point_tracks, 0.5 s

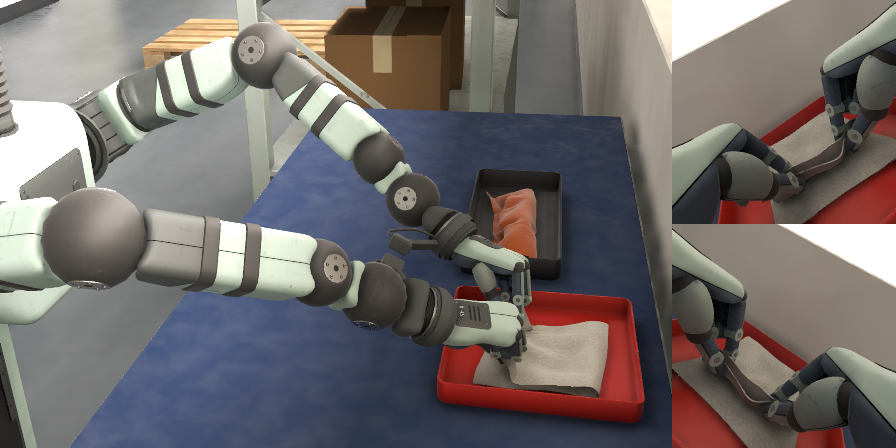R 200 149 1004, 41 63 66, 91 -28 -30, 0, tips 11 32 105, 15 42 105, 5 38 53, -8 36 47. L 216 121 1063, 21 98 -5, -87 21 44, 0, tips 13 -34 106, 13 -46 106, 5 -38 53, -8 -36 47. Base. Camera 606, -4 -90 -43
0: (475.8, 292.6, 0.925)
1: (498.9, 353.8, 1.007)
2: (515.7, 349.8, 1.001)
3: (0.011, 0.032, 0.105)
4: (0.015, 0.042, 0.105)
5: (0.005, 0.038, 0.053)
6: (-0.008, 0.036, 0.047)
10: (489.7, 226.1, 1.069)
11: (503.2, 322.9, 1.068)
12: (518.9, 320.3, 1.059)
13: (0.013, -0.034, 0.106)
14: (0.013, -0.046, 0.106)
15: (0.005, -0.038, 0.053)
16: (-0.008, -0.036, 0.047)
base: (0.000, 0.000, 0.000)

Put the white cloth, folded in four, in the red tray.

0: (465.2, 291.7, 0.926)
1: (489.2, 352.9, 1.009)
2: (505.9, 348.9, 1.003)
3: (0.015, 0.054, 0.097)
4: (0.018, 0.022, 0.095)
10: (488.0, 226.0, 1.069)
11: (501.3, 322.8, 1.068)
12: (517.3, 320.1, 1.059)
13: (0.015, -0.057, 0.097)
14: (0.018, -0.024, 0.096)
15: (0.006, -0.038, 0.053)
